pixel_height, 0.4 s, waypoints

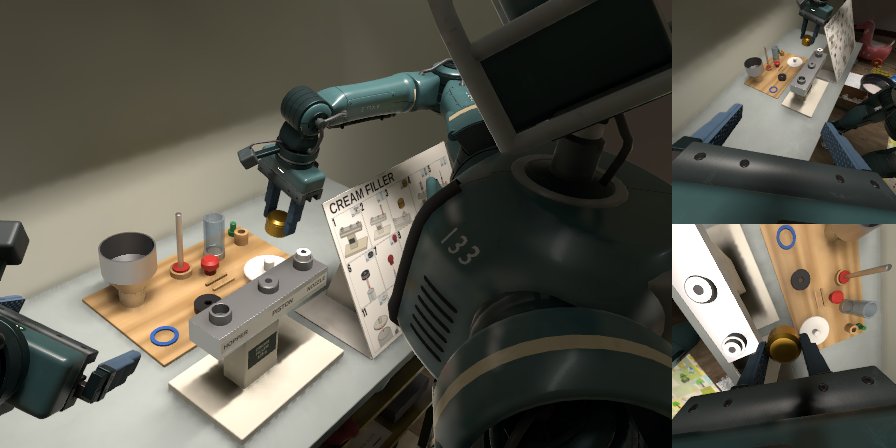R -45 526 866, -15 99 8, -69 -16 70, 43. L -206 386 401, 8 56 82, 94 24 -25, 110. Base. Camera 761, 5 52 85, 100 -10 0

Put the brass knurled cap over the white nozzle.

R294221245498459487496 L067335375 B500500500
